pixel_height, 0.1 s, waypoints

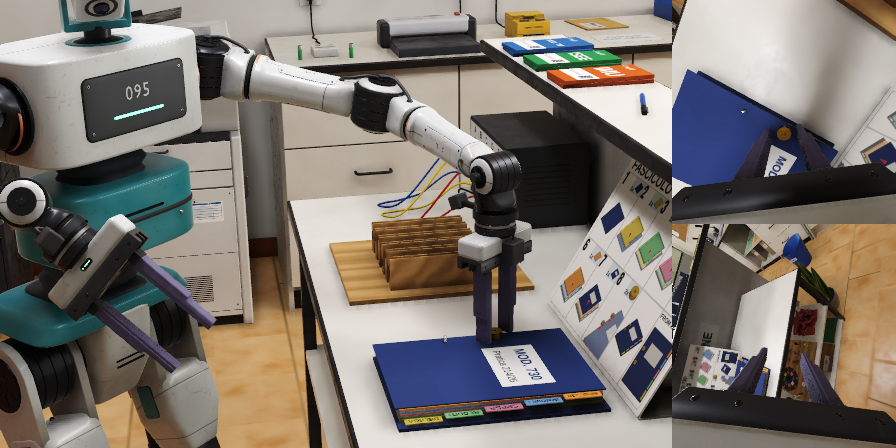R -206 573 1239, 74 65 -19, -67 73 -11, 60. L 223 742 1606, 0 100 0, 71 0 70, 45. Base. Camera 786, -1 33 95, 100 4 0

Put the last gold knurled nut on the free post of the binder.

R186339214500499499500 L494320057500499500500 B500500500
